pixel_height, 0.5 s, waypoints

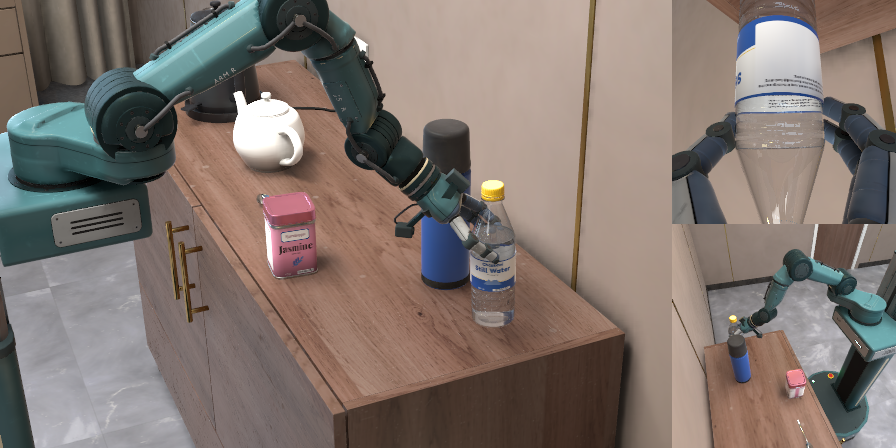R 195 752 1404, 73 67 -13, 17 0 99, 54, tips 0 -37 122, 10 32 123, -10 30 123. Camera 899, -2 45 89, 100 4 0

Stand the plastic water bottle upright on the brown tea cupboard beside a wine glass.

R492233161500500500485t500526494i500477495m500478495
